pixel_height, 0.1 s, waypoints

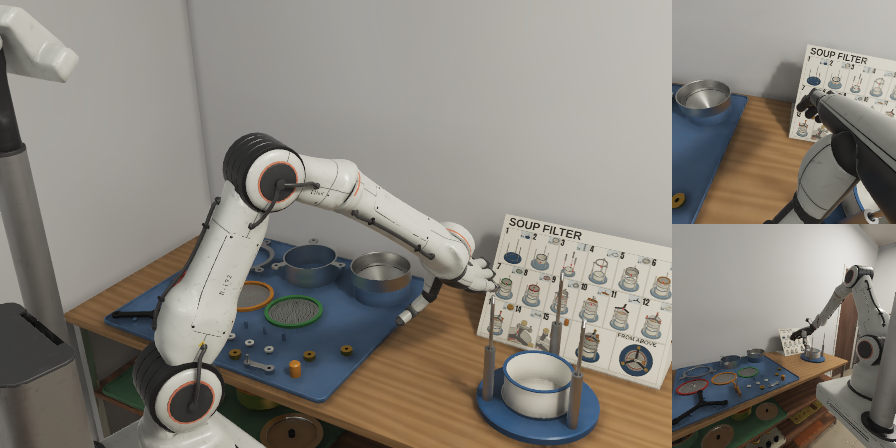R 174 854 1398, -31 91 29, 70 0 72, 136, tips 21 -52 149, 30 185 147, 6 185 149, -17 186 143, -44 180 115. Base. Camera 1036, -2 42 91, 100 4 0

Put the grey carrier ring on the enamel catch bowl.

R432303181500501501500t500500500i500500500m500500500r500500500l501499500 B500509500
